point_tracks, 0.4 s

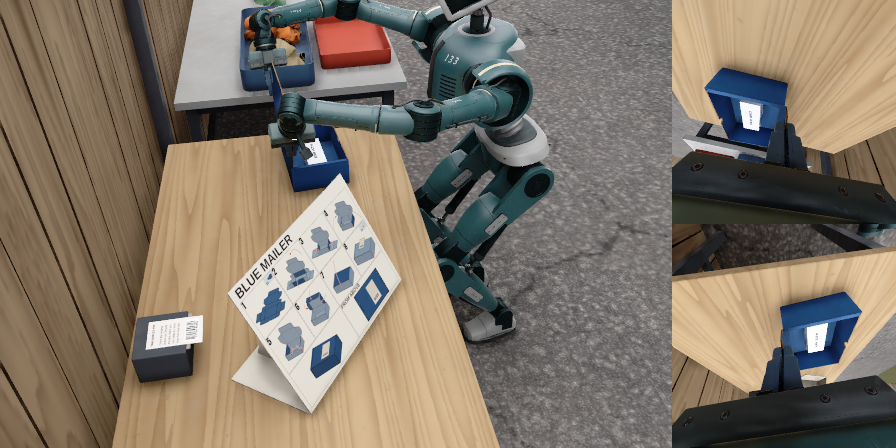R -191 -401 2007, 15 98 12, 98 -17 14, 2. L -116 -190 1737, -7 37 93, -97 17 -14, 2. Base. Camera 1086, -5 -78 -62
0: (265.4, 50.1, 1.992)
1: (268.3, 90.8, 2.005)
2: (275.6, 89.8, 2.008)
10: (290.9, 127.2, 1.626)
11: (286.4, 150.9, 1.735)
12: (294.7, 149.5, 1.738)
base: (0.000, 0.000, 0.000)

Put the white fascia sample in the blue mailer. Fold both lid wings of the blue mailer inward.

0: (283.7, 49.6, 1.990)
1: (278.1, 90.1, 2.008)
2: (284.5, 90.4, 2.004)
10: (311.3, 121.0, 1.642)
11: (296.8, 148.3, 1.740)
12: (303.0, 145.6, 1.750)
